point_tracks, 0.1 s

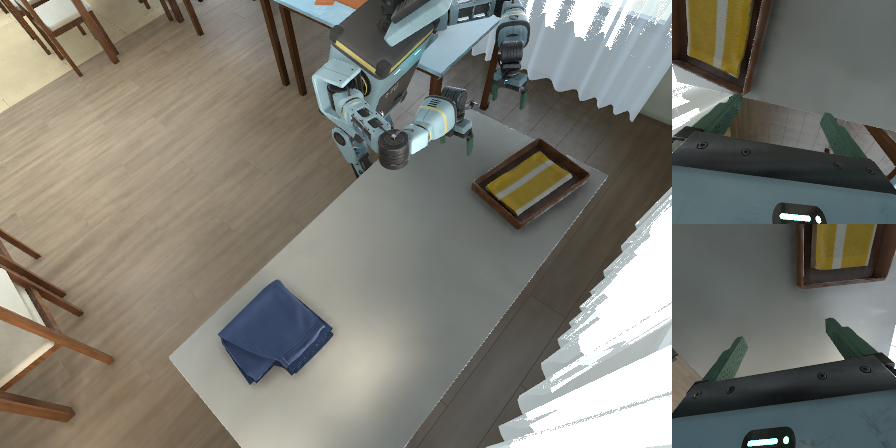R 446 -290 1535, 25 63 73, 64 46 -62, 110. L 678 -483 1625, 24 64 73, -63 -47 62, 110. Base. Camera 1404, -11 -53 -84
0: (453.5, 118.7, 1.447)
1: (441.0, 139.3, 1.575)
2: (469.5, 151.2, 1.494)
10: (509.3, 72.9, 1.537)
11: (493.0, 95.8, 1.665)
12: (522.3, 105.2, 1.585)
base: (0.000, 0.000, 0.000)

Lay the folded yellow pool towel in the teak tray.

done
